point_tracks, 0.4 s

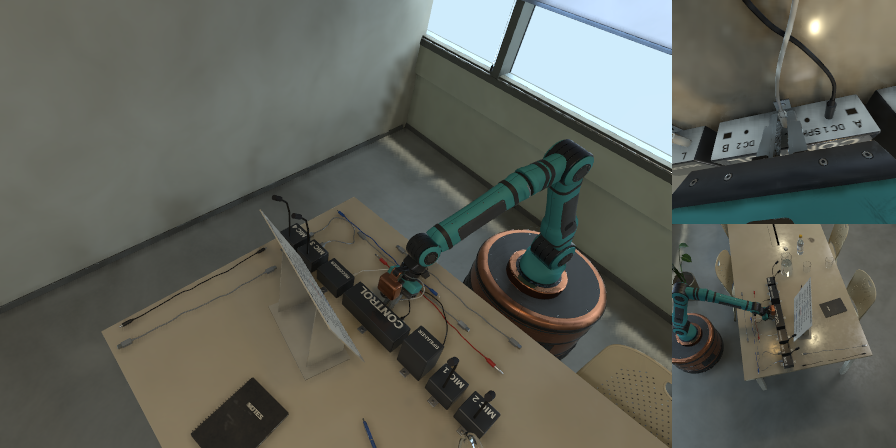R 172 263 1366, -43 82 37, 65 57 -50, 10. Base. Camera 1929, 7 -70 -71
0: (405.7, 274.9, 1.322)
1: (384.2, 300.3, 1.374)
2: (390.8, 306.5, 1.358)
base: (0.000, 0.000, 0.000)

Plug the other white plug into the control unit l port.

0: (405.9, 274.8, 1.322)
1: (383.0, 299.0, 1.376)
2: (392.2, 307.6, 1.355)
